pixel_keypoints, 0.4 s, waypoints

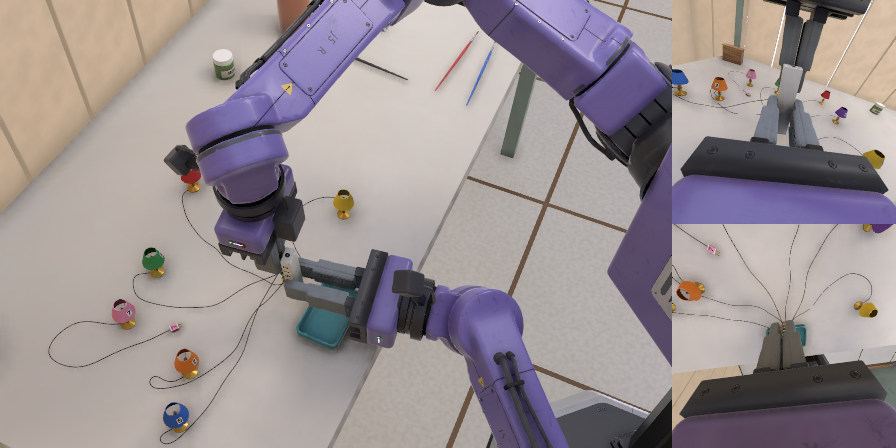R -74 37 825, 7 53 84, 32 -81 49, 7. L -42 64 842, -95 -22 21, 29 -82 49, 19. Camera 774, -1 -61 -79

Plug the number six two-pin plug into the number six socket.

R417459499429570495442526502 L561616500465569495459591506
